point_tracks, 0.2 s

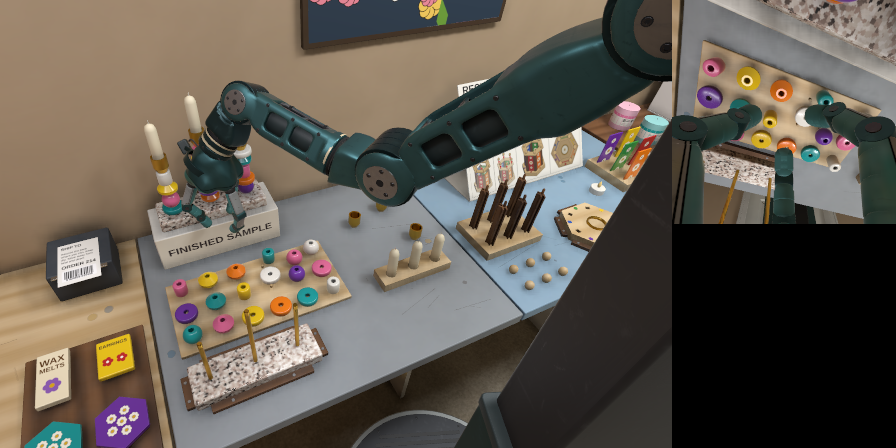R -217 -12 831, -3 73 68, 96 -18 23, 45, tips 0 -31 152, 26 15 152, -27 15 152. Base. Camera 730, 3 -73 -68
0: (212.5, 165.9, 0.749)
1: (205.9, 219.8, 0.824)
2: (239.8, 213.9, 0.839)
3: (0.000, -0.031, 0.152)
4: (0.026, 0.015, 0.152)
5: (-0.027, 0.015, 0.152)
base: (0.000, 0.000, 0.000)

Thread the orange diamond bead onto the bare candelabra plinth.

0: (214.3, 173.7, 0.761)
1: (207.6, 226.1, 0.835)
2: (241.0, 220.2, 0.850)
4: (0.026, 0.015, 0.153)
5: (-0.026, 0.015, 0.153)
